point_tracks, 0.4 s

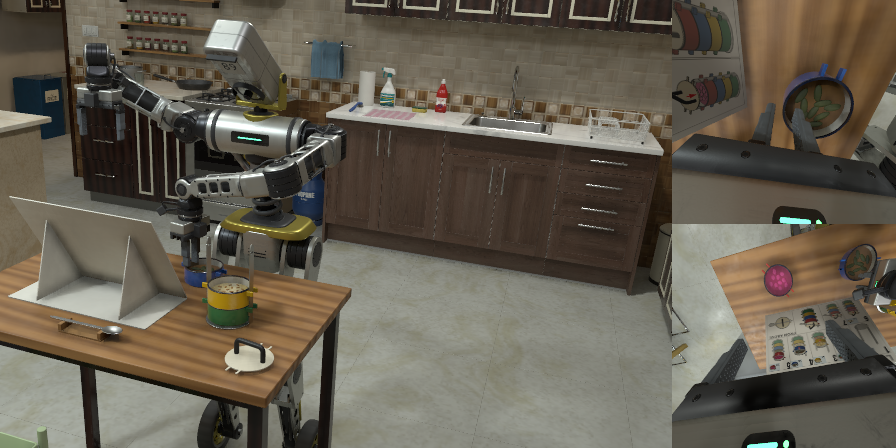R -642 -249 1798, -6 94 33, 95 16 -28, 110. L -401 99 1811, -6 94 32, 48 -26 84, 25. Base. Camera 786, 6 -94 -32
0: (98.2, 87.9, 1.759)
1: (81.0, 129.4, 1.816)
2: (121.1, 134.9, 1.779)
10: (189.3, 217.6, 1.772)
11: (195.3, 256.3, 1.830)
12: (184.5, 261.2, 1.792)
base: (0.000, 0.000, 0.000)

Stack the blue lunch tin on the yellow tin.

0: (98.2, 87.9, 1.759)
1: (81.0, 129.4, 1.816)
2: (121.1, 134.8, 1.779)
10: (189.8, 221.1, 1.775)
11: (195.6, 259.7, 1.833)
12: (184.8, 264.7, 1.795)
